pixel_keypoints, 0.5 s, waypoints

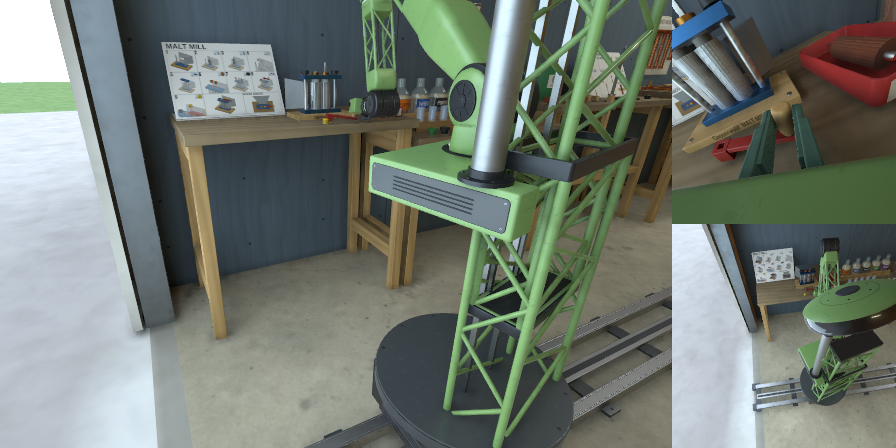R 69 -434 1455, -34 -19 92, 94 2 35, 22. Base. Camera 1018, 1 -92 -40

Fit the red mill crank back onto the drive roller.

R530319497510324496524327499 B500500500
